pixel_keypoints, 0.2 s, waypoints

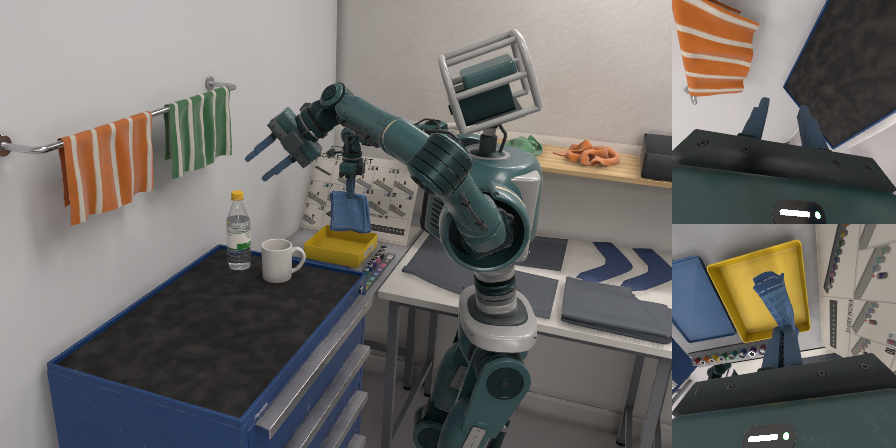R 49 -100 2321, -2 93 37, 37 -33 87, 3. L -154 -117 1376, -77 56 29, 63 74 24, 40. Base. Camera 973, 2 -93 -37

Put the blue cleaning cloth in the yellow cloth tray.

R514407503512458505513457501 L468359500
